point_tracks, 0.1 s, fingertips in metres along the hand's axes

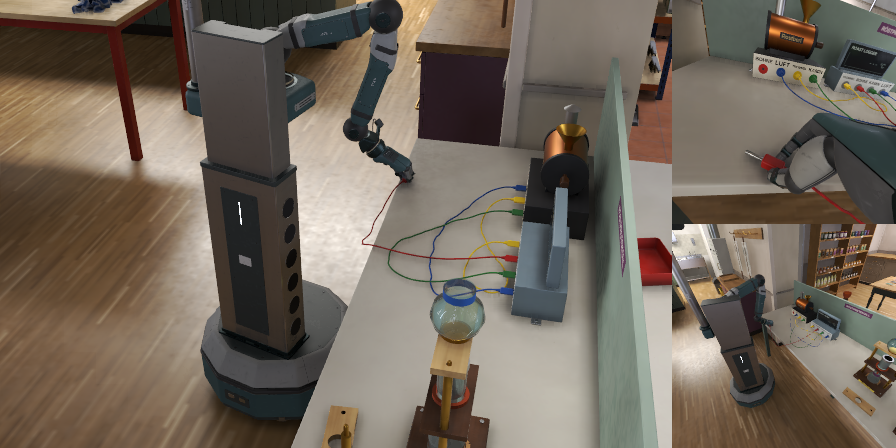R 218 -143 2373, 32 55 77, 76 35 -56, 4, tips 16 32 124, 16 58 125, 6 44 71. Base. Camera 1970, -2 -84 -54
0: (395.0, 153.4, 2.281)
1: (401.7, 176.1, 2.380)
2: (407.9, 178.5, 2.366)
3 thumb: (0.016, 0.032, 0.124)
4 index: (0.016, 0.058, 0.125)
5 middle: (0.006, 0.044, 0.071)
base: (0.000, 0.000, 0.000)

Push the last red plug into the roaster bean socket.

0: (395.1, 153.7, 2.280)
1: (402.3, 176.6, 2.378)
2: (407.5, 178.6, 2.367)
3 thumb: (0.017, 0.043, 0.121)
4 index: (0.018, 0.047, 0.122)
5 middle: (0.006, 0.044, 0.068)
